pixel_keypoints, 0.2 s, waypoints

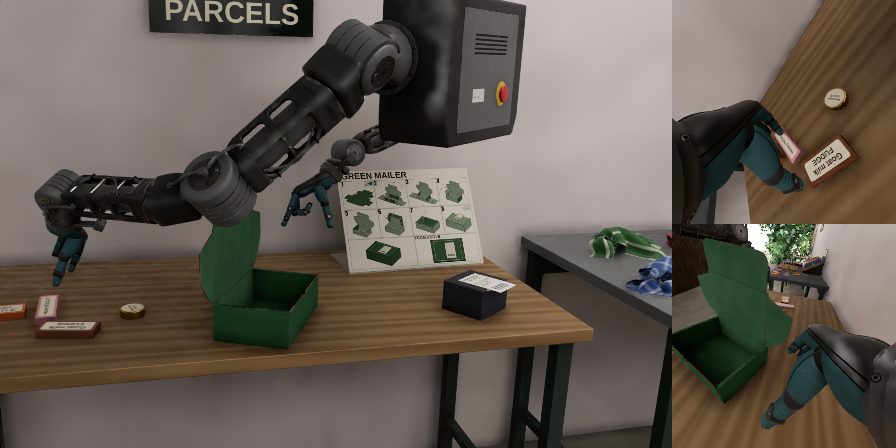R -74 -3 1670, -2 98 -17, -99 -3 -10, 71, tips 15 -12 123, 15 105 124, 6 44 74, -10 40 66. L -568 102 1378, -32 92 22, 5 25 -97, 51, tips 15 -2 125, 15 -91 126, 7 -43 74, -10 -40 66. Base. Camera 597, 3 -97 -25

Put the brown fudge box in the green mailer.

R471429500489498500450496500t500500500i500500500m500500500r500500500 L244498502225584504236570499t500500500i500500500m500500500r500500500 B500500500
